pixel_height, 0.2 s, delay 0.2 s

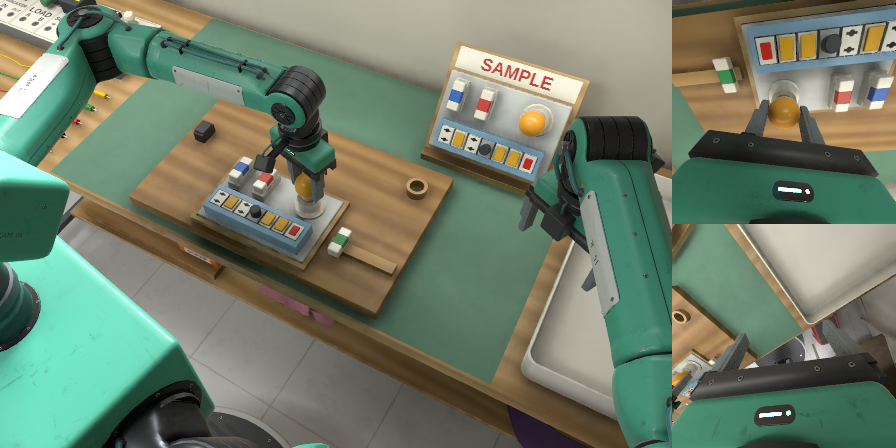R 277 723 467, -1 100 0, 56 1 -83, 110. L -86 837 689, 0 100 0, -70 0 71, 43. Camera 942, -3 81 58, 100 4 0

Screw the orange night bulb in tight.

R557250219 L306185104500589500497
